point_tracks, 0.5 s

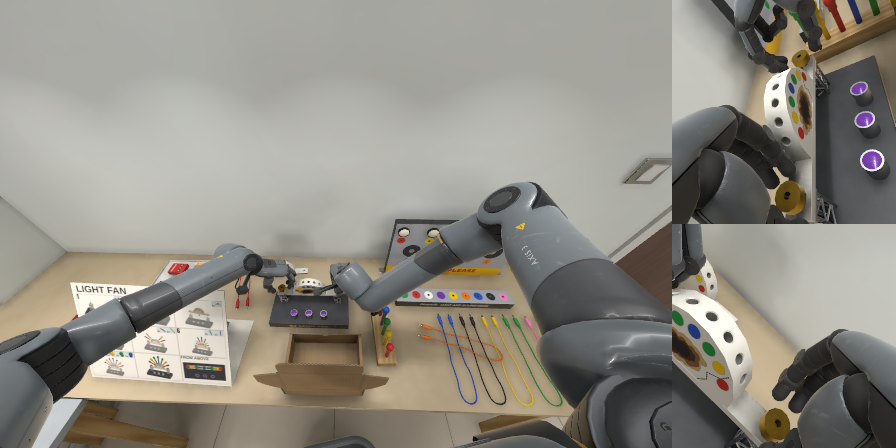R 6 214 756, -1 75 66, -16 -65 74, 36, tips 17 20 123, 26 73 124, 6 73 124, -13 40 66. L -186 213 762, -1 75 67, -89 29 -34, 36, tips 17 -20 123, 26 -73 124, 6 -73 124, -13 -40 67. Base. Camera 782, 0 -74 -67
0: (337.2, 264.0, 0.677)
1: (338.0, 293.7, 0.735)
2: (335.3, 279.3, 0.777)
3: (0.017, 0.020, 0.123)
4: (0.026, 0.073, 0.124)
5: (0.006, 0.073, 0.124)
6: (-0.013, 0.040, 0.066)
10: (274.4, 263.7, 0.682)
11: (272.0, 289.0, 0.752)
12: (288.2, 282.6, 0.772)
13: (0.017, -0.020, 0.123)
14: (0.026, -0.073, 0.124)
15: (0.006, -0.073, 0.124)
16: (-0.013, -0.040, 0.067)
base: (0.000, 0.000, 0.000)

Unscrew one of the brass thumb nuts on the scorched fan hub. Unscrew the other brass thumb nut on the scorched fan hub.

0: (336.4, 265.1, 0.679)
1: (332.0, 293.6, 0.740)
2: (340.5, 281.1, 0.777)
6: (-0.013, 0.041, 0.066)
10: (273.9, 264.1, 0.682)
11: (273.0, 284.4, 0.767)
12: (288.4, 287.8, 0.757)
